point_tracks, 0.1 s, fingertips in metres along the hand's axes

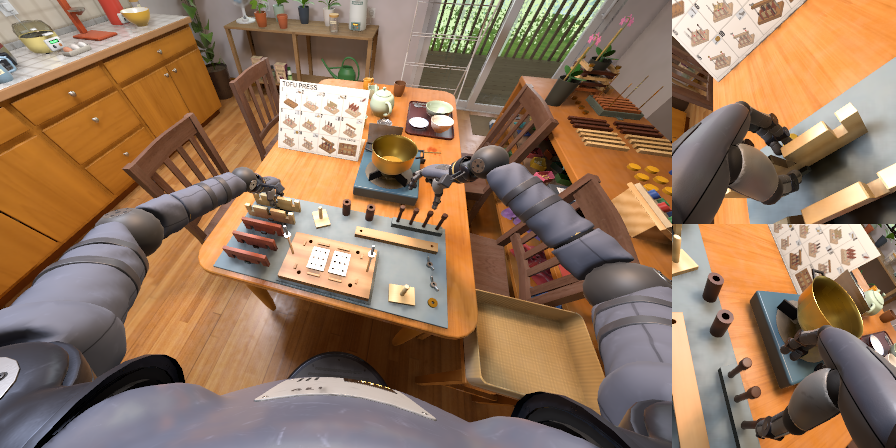R 278 -91 709, 0 59 81, -50 -70 51, 84, tips 15 -2 125, 24 96 125, 7 96 125, -10 41 66, -21 40 59. L -231 -93 875, 0 60 80, -26 78 -58, 25, tips 15 -26 124, 23 -67 125, 6 -67 125, -10 -40 67, -22 -39 59. Base. Camera 700, 0 -59 -81
0: (436.7, 164.0, 0.612)
1: (434.6, 205.2, 0.683)
2: (411.8, 184.4, 0.736)
3 thumb: (0.015, -0.002, 0.125)
4 index: (0.024, 0.096, 0.125)
5 middle: (0.007, 0.096, 0.125)
6 ring: (-0.010, 0.041, 0.066)
7 little: (-0.021, 0.040, 0.059)
10: (268.6, 175.7, 0.778)
11: (273.3, 203.5, 0.861)
12: (278.1, 195.2, 0.888)
13 thumb: (0.015, -0.026, 0.124)
14 index: (0.023, -0.067, 0.125)
15 middle: (0.006, -0.067, 0.125)
16 ring: (-0.010, -0.040, 0.067)
17 little: (-0.022, -0.039, 0.059)
base: (0.000, 0.000, 0.000)

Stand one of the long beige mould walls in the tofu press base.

0: (436.7, 164.1, 0.612)
1: (434.7, 205.4, 0.683)
2: (411.8, 184.5, 0.736)
4 index: (0.024, 0.097, 0.125)
5 middle: (0.007, 0.097, 0.125)
10: (269.2, 178.0, 0.786)
11: (274.1, 204.6, 0.871)
12: (278.2, 197.5, 0.894)
13 thumb: (0.015, -0.029, 0.124)
14 index: (0.023, -0.063, 0.125)
15 middle: (0.006, -0.062, 0.125)
16 ring: (-0.010, -0.040, 0.066)
17 little: (-0.021, -0.039, 0.060)
